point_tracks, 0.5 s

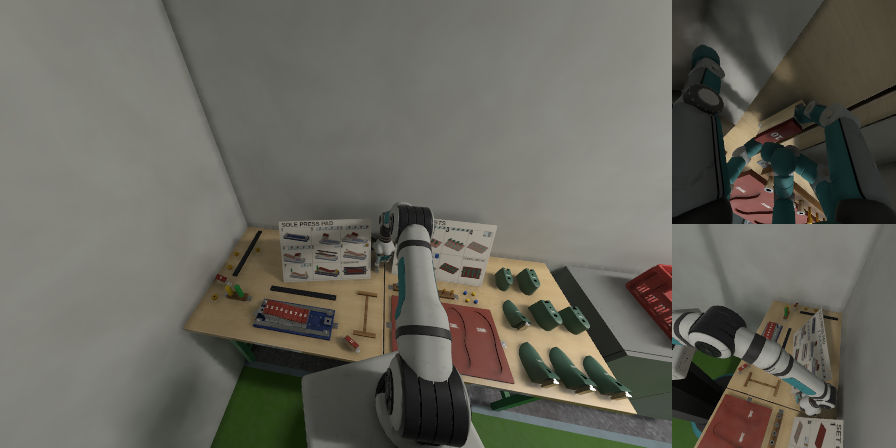R 222 198 1122, -4 85 53, 98 14 -16, 80, tips 0 -107 138, 33 -10 148, -9 -13 117, 13 -18 90, -34 -11 148. Base. Camera 1754, 0 -72 -69
0: (383.0, 243.4, 1.058)
1: (369.3, 260.8, 1.130)
2: (389.5, 264.3, 1.114)
3: (0.000, -0.107, 0.138)
4: (0.033, -0.010, 0.148)
5: (-0.009, -0.013, 0.117)
6: (0.013, -0.018, 0.090)
7: (-0.034, -0.011, 0.148)
base: (0.000, 0.000, 0.000)

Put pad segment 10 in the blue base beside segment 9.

0: (385.1, 238.8, 1.027)
1: (371.2, 255.5, 1.109)
2: (391.5, 261.7, 1.076)
3: (0.000, -0.106, 0.139)
4: (0.018, -0.010, 0.142)
5: (-0.010, -0.014, 0.113)
6: (0.012, -0.017, 0.093)
7: (-0.018, -0.011, 0.142)
